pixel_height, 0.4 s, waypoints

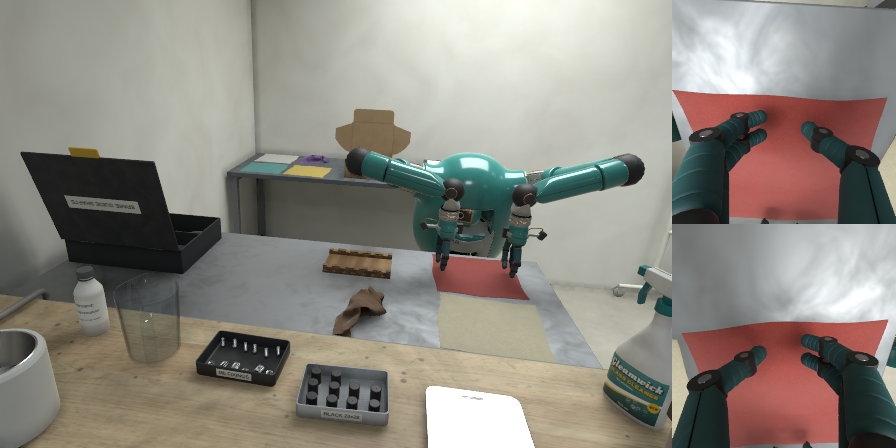R 356 586 1230, 0 100 0, 17 0 99, 37, tips 0 -28 145, 12 26 146, -12 26 147. L 561 587 1199, 0 100 0, -16 0 -99, 37, tips 0 28 145, 12 -26 146, -12 -27 146. Base. Camera 621, 1 36 93, 100 -3 0

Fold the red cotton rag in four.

R441266017500500500501t500499500i500501500m500500500 L509273017500499500501t500500500i500500500m500500500 B500500500
